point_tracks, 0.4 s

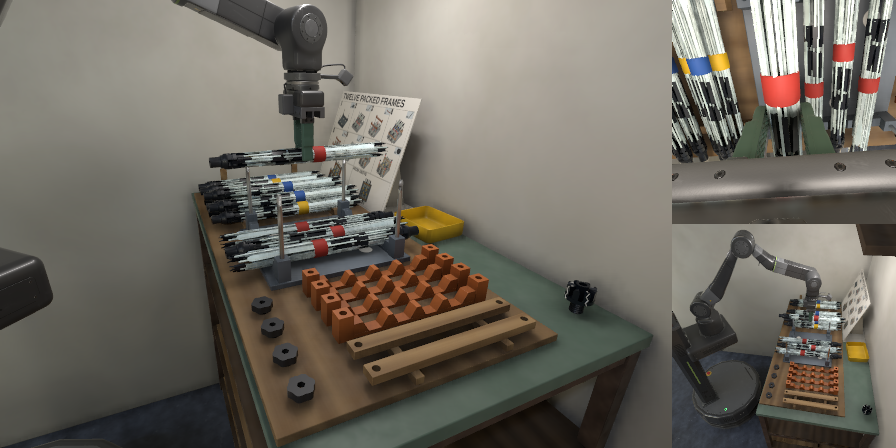R -65 -145 767, -1 93 37, 41 35 -84, 31. Base. Camera 343, 1 -93 -37
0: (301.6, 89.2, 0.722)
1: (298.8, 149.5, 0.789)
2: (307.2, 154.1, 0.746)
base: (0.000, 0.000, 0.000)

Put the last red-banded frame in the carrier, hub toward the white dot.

0: (303.1, 134.4, 0.752)
1: (302.8, 190.9, 0.805)
2: (306.0, 193.5, 0.788)
